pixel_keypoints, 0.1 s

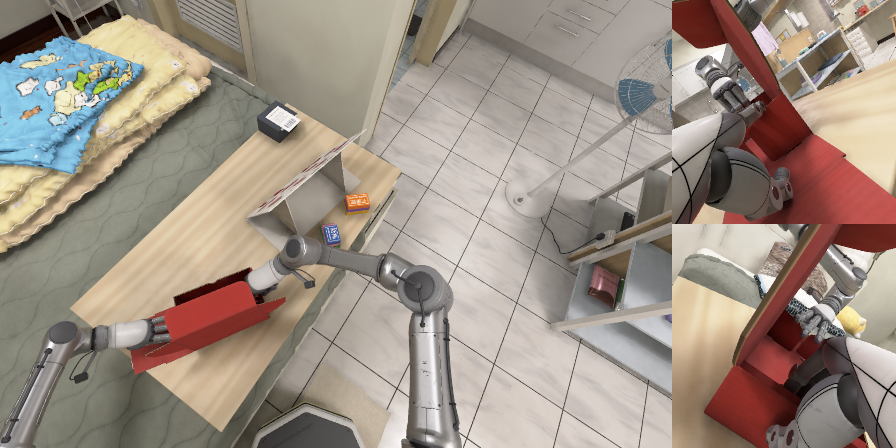R -231 215 959, -27 51 82, -86 26 -44, 9, tips 17 38 133, 25 63 135, 6 63 135, -11 46 59. L -501 335 926, 28 34 90, -92 34 16, 82, tips 23 -68 120, 37 -163 92, 6 -170 105, -24 -163 96. Base. Camera 1140, 11 -42 -90

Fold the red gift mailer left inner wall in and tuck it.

R427584515430602514418608511t499500500i500501500m500501500r500499505 L298667509318675506345663511t500500500i502506509m500500500r499503505 B500500500
